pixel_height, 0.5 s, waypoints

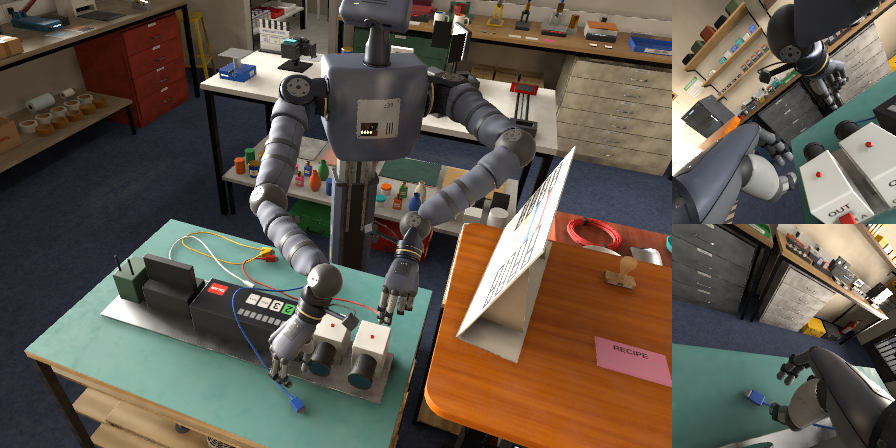R -55 867 602, 6 100 -3, -76 3 -65, 33, tips 15 23 125, 24 71 125, 7 70 125, -10 41 66, -21 39 60. L 147 808 719, -11 94 -33, 29 35 89, 15, tips 15 -32 124, 23 -62 126, 6 -62 125, -9 -40 66, -21 -39 60. Base. Camera 979, 2 60 80, 100 -4 0

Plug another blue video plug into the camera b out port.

R295400015498502501499t500500500r500500500l500500500 L386315171500500500501t500500500i500500500m500500500r500500500l500500500 B500500500
